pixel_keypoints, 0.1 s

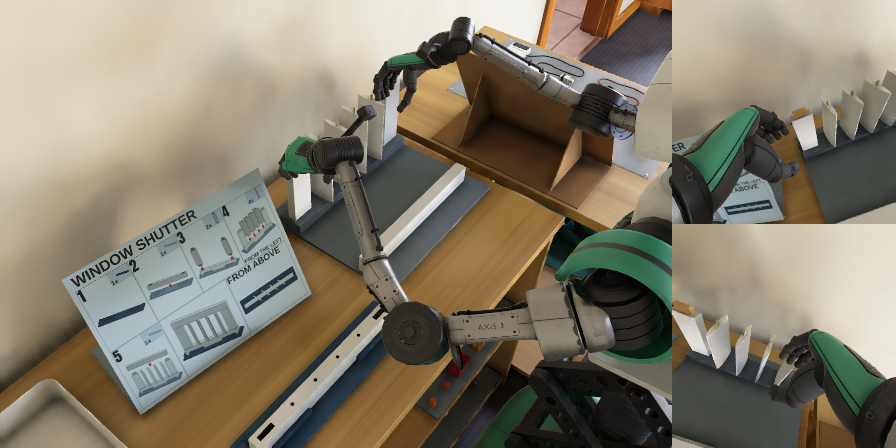R 122 -276 1541, -24 80 55, -74 -52 43, 44, tips 15 17 124, 21 76 125, 4 76 125, -13 77 122, -27 78 109. L -42 -105 1374, 13 41 90, 80 50 -34, 45, tips 15 -17 125, 21 -76 126, 4 -77 126, -12 -77 121, -28 -79 109. Base. Camera 1174, 0 -69 -72

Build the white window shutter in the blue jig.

R570213516563296517544279514t500500500i500500500m500500500l500500500 L460348512484408511456384512t500500500m500499500r500501500l501500500 B500500500
